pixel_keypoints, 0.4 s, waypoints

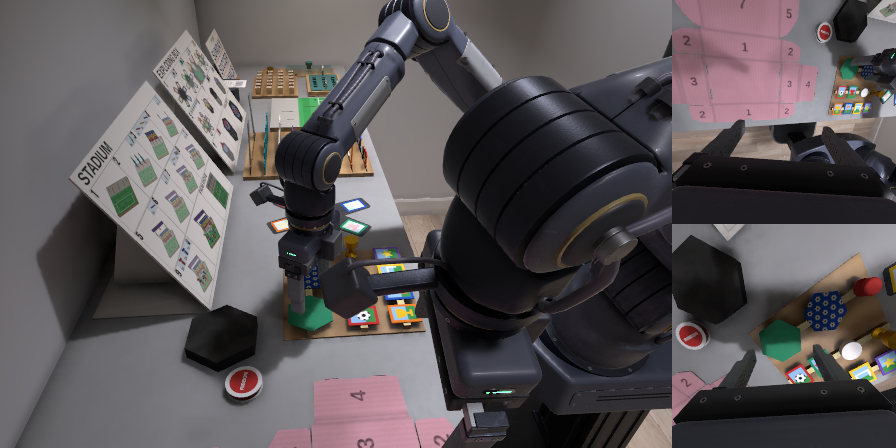R -38 100 735, -1 82 57, 42 -51 75, 81. L 87 122 381, -3 65 76, -5 -76 65, 110. Base. Camera 567, 1 -82 -57

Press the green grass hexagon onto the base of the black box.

R472510503458632502487573502 L643602497590616498622845497 B500500500
